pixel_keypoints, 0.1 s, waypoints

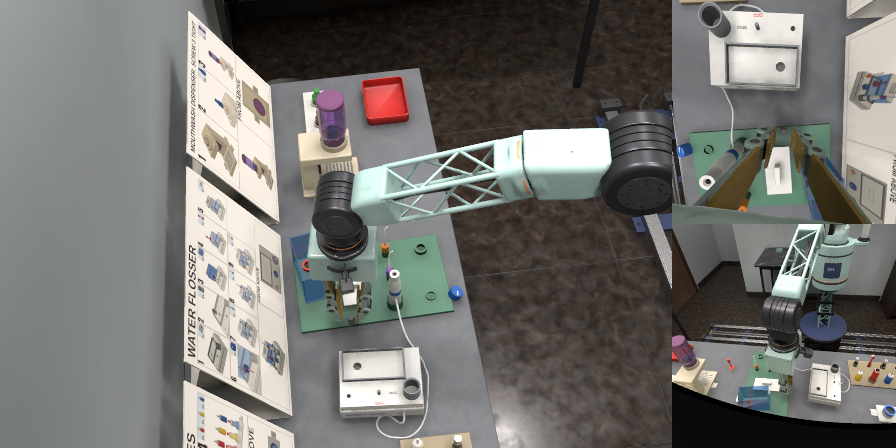R 27 168 1724, 6 59 81, -99 -3 10, 30. Camera 1546, -6 -59 -81

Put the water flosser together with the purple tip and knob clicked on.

R509581506525631505500629505
